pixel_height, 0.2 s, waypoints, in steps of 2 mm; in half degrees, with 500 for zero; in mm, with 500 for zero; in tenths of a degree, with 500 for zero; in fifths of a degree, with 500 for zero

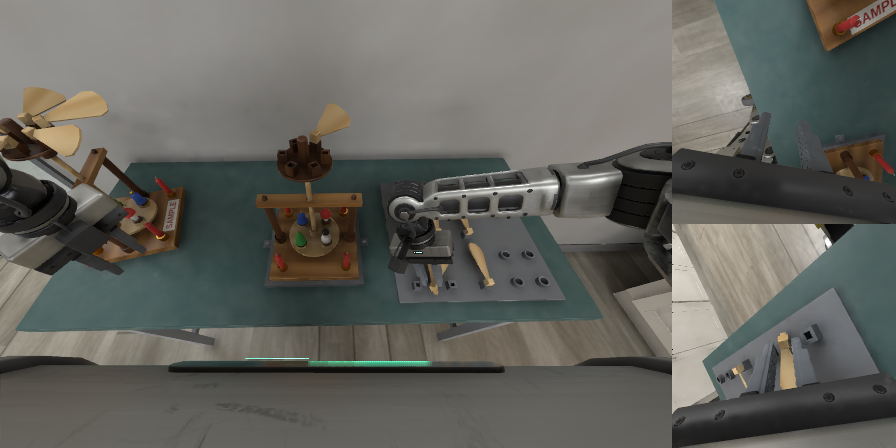R 211 483 168, 41 82 -39, -81 53 25, 20. L -359 351 161, 0 100 0, 46 0 89, 34. Base. Head 0 57. Camera 1333, 0 84 55, 100 0 0

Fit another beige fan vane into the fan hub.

R432283418500500500500 L124256491 B500500500
